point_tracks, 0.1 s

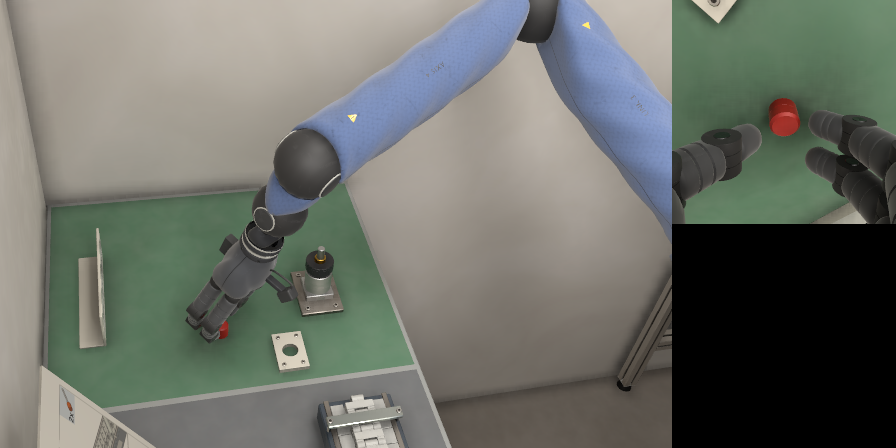R -184 144 1271, -41 63 66, -54 42 -73, 34, tips 0 -28 176, 15 27 178, -15 28 178. Base. Camera 1007, 9 -74 -66
0: (244.1, 269.7, 1.191)
1: (229.5, 305.8, 1.290)
2: (207.7, 322.9, 1.251)
3: (0.000, -0.028, 0.176)
4: (0.015, 0.027, 0.178)
5: (-0.015, 0.028, 0.178)
base: (0.000, 0.000, 0.000)

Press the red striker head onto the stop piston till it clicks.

0: (244.2, 274.2, 1.196)
1: (227.1, 311.7, 1.291)
2: (210.5, 324.7, 1.261)
3: (0.000, -0.018, 0.173)
4: (0.015, 0.018, 0.175)
5: (-0.015, 0.019, 0.175)
